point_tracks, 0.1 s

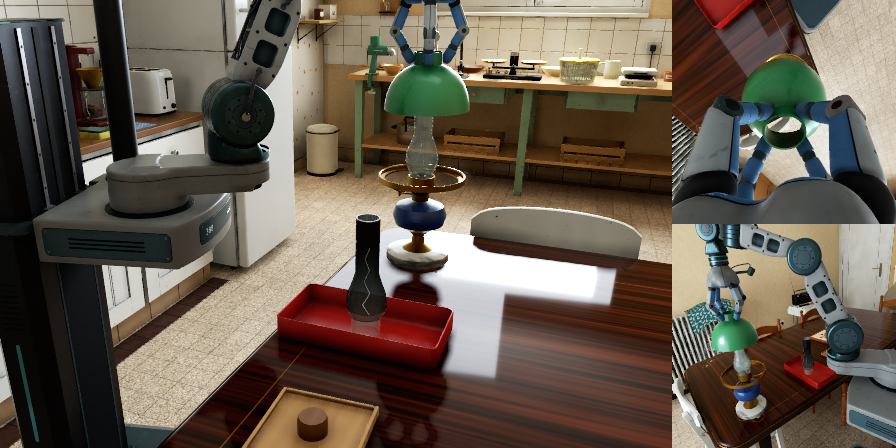R 181 -331 1177, 2 94 35, 13 -35 93, 49, tips 0 -33 157, 34 0 157, 0 35 157, -35 0 157. Base. Camera 526, 0 -94 -35
0: (429.6, -12.0, 1.135)
1: (427.6, 55.4, 1.145)
2: (427.3, 52.3, 1.209)
3: (0.000, -0.033, 0.157)
4: (0.034, 0.000, 0.157)
5: (0.000, 0.035, 0.157)
6: (-0.035, 0.000, 0.157)
base: (0.000, 0.000, 0.000)

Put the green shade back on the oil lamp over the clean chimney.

0: (429.1, 14.3, 1.152)
1: (425.7, 79.9, 1.169)
2: (425.5, 76.7, 1.219)
3: (0.000, -0.019, 0.151)
4: (0.013, 0.000, 0.148)
5: (0.000, 0.012, 0.148)
6: (-0.011, 0.000, 0.148)
base: (0.000, 0.000, -0.001)
